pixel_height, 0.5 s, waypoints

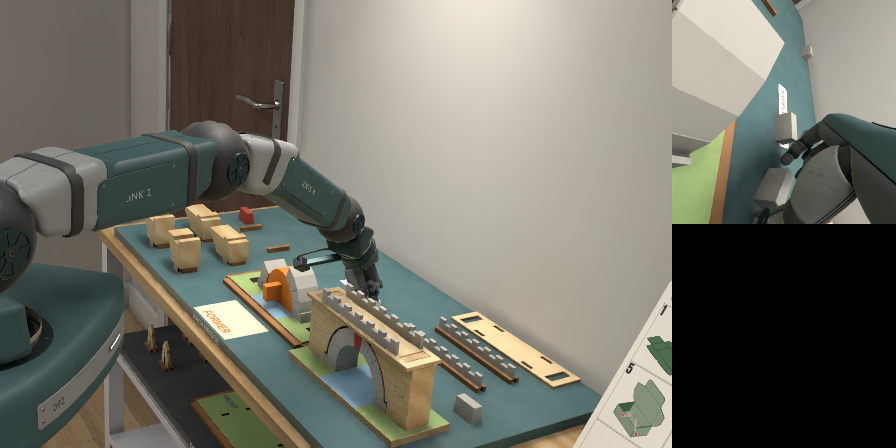R 114 694 1477, 35 94 -4, 13 0 99, 37, tips 15 10 124, 15 83 125, 7 43 74. Base. Camera 732, 2 35 94, 100 -7 0

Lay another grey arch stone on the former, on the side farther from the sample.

R372307036500500500488t500508500i500490500m500500499 B500500500
